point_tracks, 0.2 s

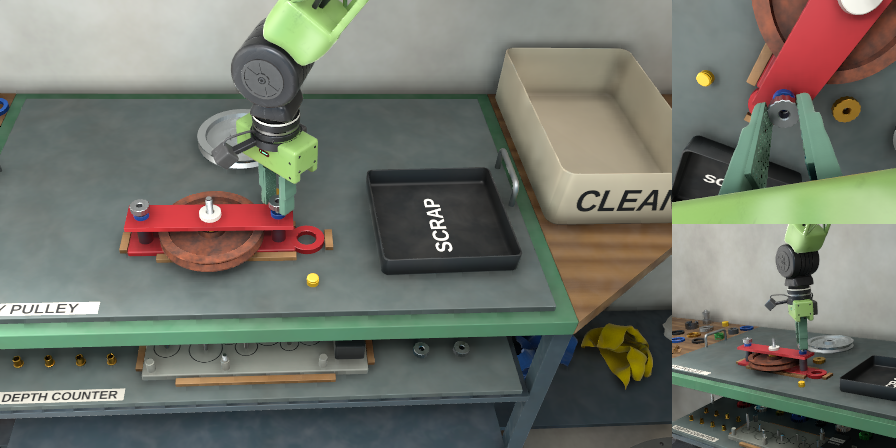R -85 -26 1027, -4 73 69, -76 -47 45, 25. Camera 775, 4 -73 -68
0: (275.6, 139.7, 0.945)
1: (288.2, 212.6, 1.017)
2: (266.2, 198.7, 1.037)

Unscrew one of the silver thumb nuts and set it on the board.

0: (275.7, 139.9, 0.945)
1: (283.4, 207.5, 1.025)
2: (270.9, 204.0, 1.029)
